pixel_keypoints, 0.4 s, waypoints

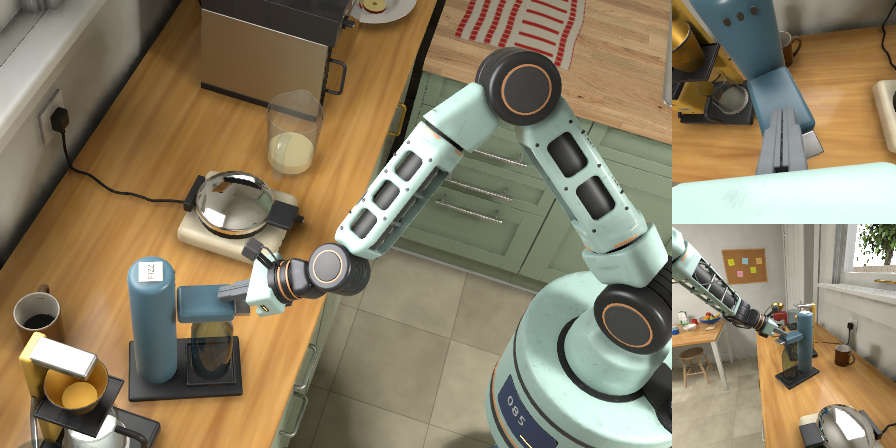R -197 117 1453, -88 21 43, 12 -78 62, 0. Camera 1469, 13 -61 -78

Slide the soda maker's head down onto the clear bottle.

R443581495377626488384580505
